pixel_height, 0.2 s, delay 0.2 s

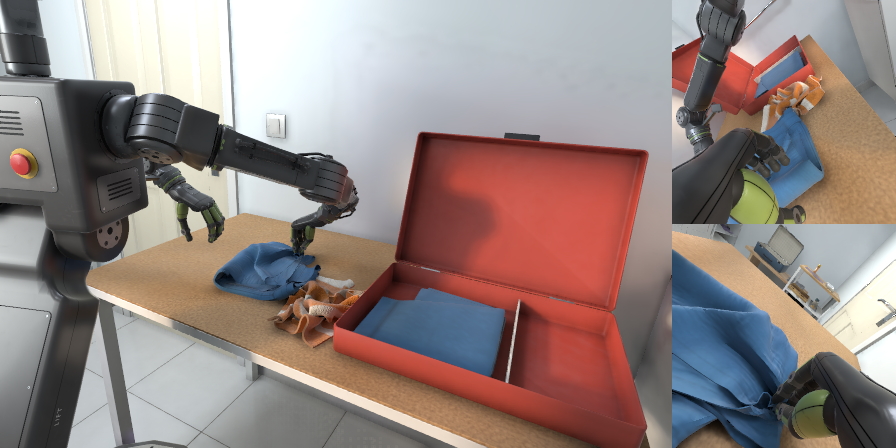R -91 471 1109, -13 99 5, -92 -14 37, 0, tips 13 47 122, 21 56 127, 2 54 127, -13 47 121, -27 49 109. L -332 368 932, 10 99 -3, -97 11 23, 49, tips 15 -15 125, 21 -79 125, 4 -79 125, -13 -79 122, -28 -81 110. Base. Camera 501, 1 33 95, 100 -4 0

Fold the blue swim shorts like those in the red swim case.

R290246030500495500500t505522488i498480492m502489494r500500500l500500500 L200236133500500500501i500500500m500501500r500500500l500500500 B496486480
